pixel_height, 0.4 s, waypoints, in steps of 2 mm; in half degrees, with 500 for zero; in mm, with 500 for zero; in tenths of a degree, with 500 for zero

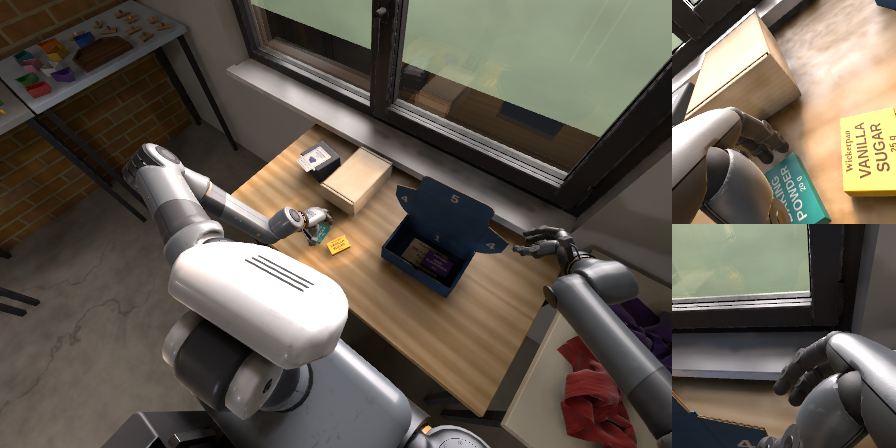R 425 717 356, -52 74 43, 74 14 65, 40, tips 17 18 123, 26 75 124, 6 75 124, -15 75 121. L -126 922 529, 0 100 -1, -54 -1 -84, 90, tips 17 6 124, 28 -99 125, 6 -100 125, -17 -100 121. Base. Camera 1672, -6 85 52, 100 7 0

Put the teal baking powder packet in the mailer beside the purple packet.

R524242478500500500499t500500500i500500500m500499500r500500500 L319231374500500500497t500497500i500502500m500502500r500503500 B500500500
